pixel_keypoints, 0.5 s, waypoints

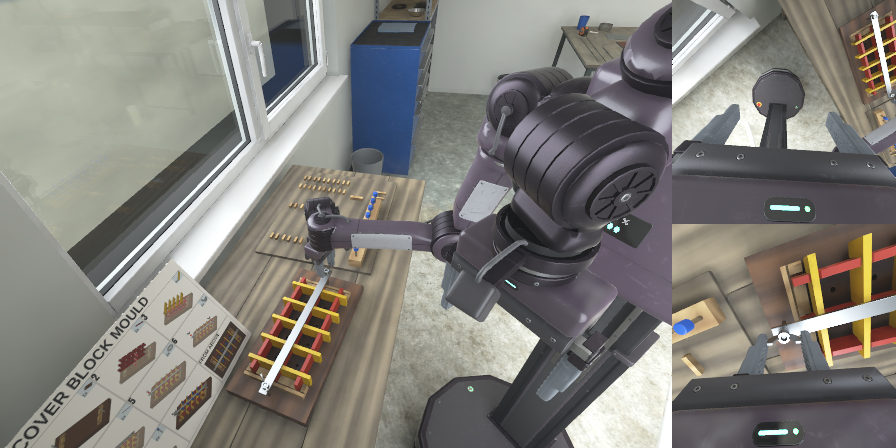R -29 124 1004, 5 74 67, -55 58 -60, 41. L 163 116 359, 6 75 66, -55 -53 65, 110. Base. Camera 854, -5 -75 -66

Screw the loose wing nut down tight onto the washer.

R486518500496551503482575496 L694548499610604500717746500 B500500500
